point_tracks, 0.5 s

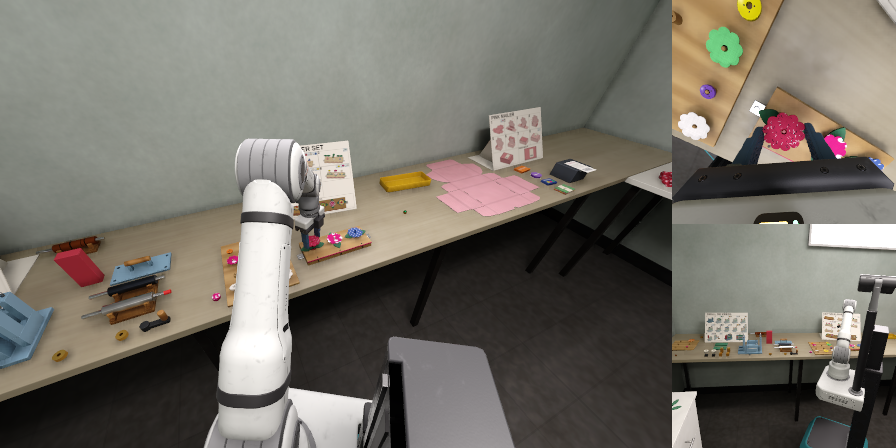R -87 56 917, 0 78 63, 51 -54 67, 57. Base. Head -82 39. Camera 684, 0 -78 -63
0: (308.8, 211.7, 0.842)
1: (304.6, 245.0, 0.891)
2: (316.8, 232.5, 0.943)
base: (0.000, 0.000, 0.000)
head: (-1.439, 0.683)

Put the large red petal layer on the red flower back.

0: (309.1, 215.0, 0.851)
1: (305.4, 247.3, 0.902)
2: (316.6, 235.8, 0.950)
